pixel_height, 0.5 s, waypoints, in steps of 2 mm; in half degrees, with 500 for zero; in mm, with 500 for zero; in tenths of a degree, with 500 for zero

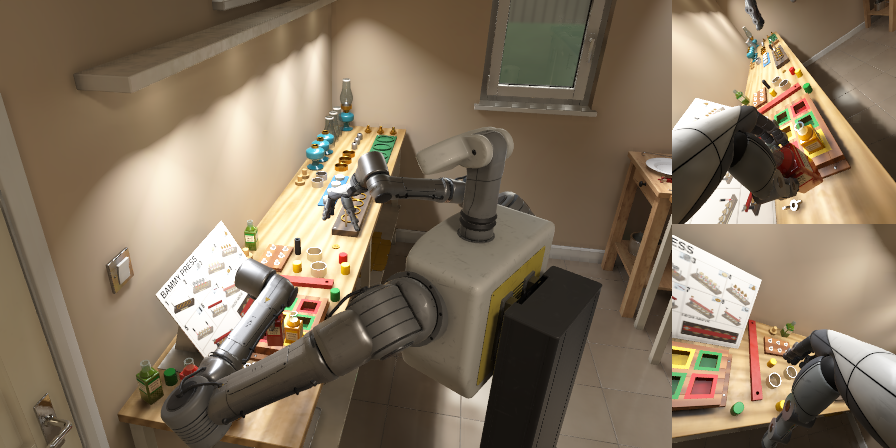R 13 766 1428, 0 100 0, -74 0 68, 104, tips 9 -10 133, 25 112 135, 7 113 135, -11 113 131. L -167 893 1116, 0 100 0, -6 0 -100, 39, tips 14 -22 134, 26 -76 135, 7 -77 135, -11 -44 62. Base. Camera 1915, 0 48 88, 100 0 0

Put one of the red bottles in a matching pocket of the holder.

R340221574500500500500 L265305495500517500485t501478495i499511497m500511496r500497498
